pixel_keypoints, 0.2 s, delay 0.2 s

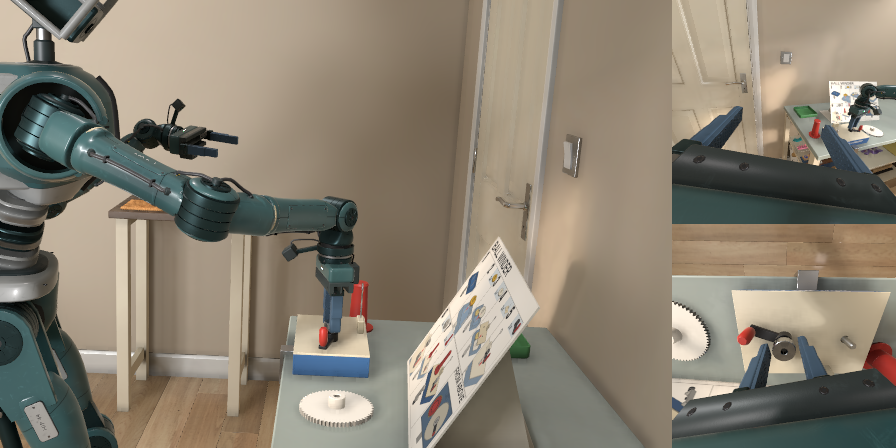R -8 185 1435, -5 98 22, -25 -22 94, 39. L -279 -193 1870, 95 18 -25, -29 35 -89, 110. Base. Camera 1363, 5 -98 -21

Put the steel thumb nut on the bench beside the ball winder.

R498553500486650503503638497 B500500500
